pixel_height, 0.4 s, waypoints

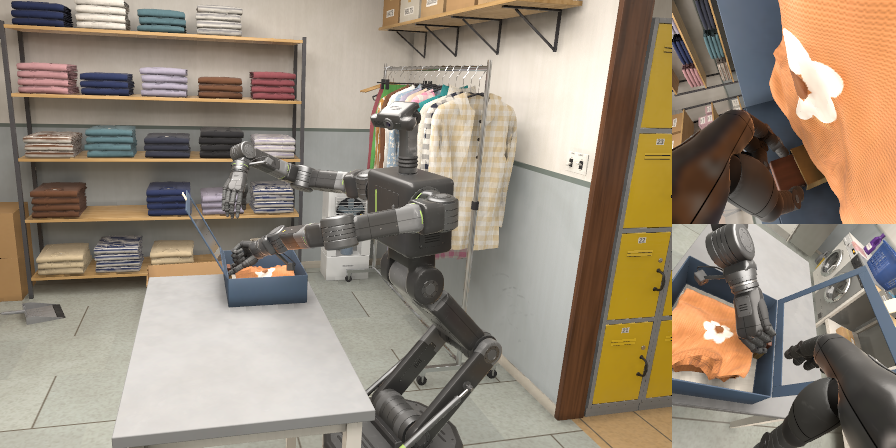R -325 481 1945, 0 100 0, -9 0 -100, 96, tips 15 -12 123, 21 105 124, 4 106 126, -13 106 121, -28 104 103. L -326 641 1767, -79 56 -24, 24 -7 -97, 23, tips 15 -20 124, 15 -71 125, 6 -44 65, -10 -42 58, -22 -41 52. Base. Camera 713, 1 26 97, 100 -4 0

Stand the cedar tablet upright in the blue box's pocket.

R239210232t500501500i500500500m500500500r500500500l500501500 L230269073500500500502t500501500i500499500m500500500r500500500l500500500 B500500500
